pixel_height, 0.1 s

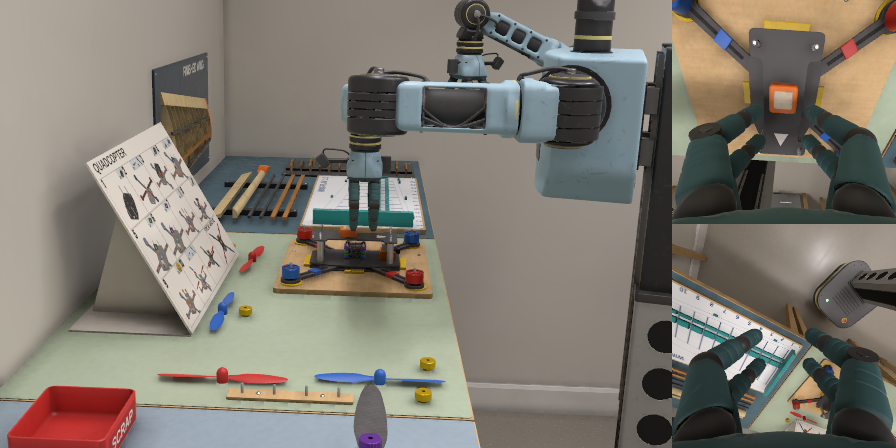R 299 255 1960, 0 100 0, 45 0 -89, 42, tips 19 -29 131, 19 29 131, -19 29 131, -19 -29 131. L 59 412 1594, 0 100 -2, 0 2 100, 41, tips 18 28 131, 19 -28 131, -19 -29 131, -19 28 131. Base. Camera 509, 1 26 97, 100 -2 0

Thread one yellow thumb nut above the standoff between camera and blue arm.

R465113254t500499501i500500500m500500500r500500500 L362216103500499500494t500495500i500505500m500504500r500495500 B500500500
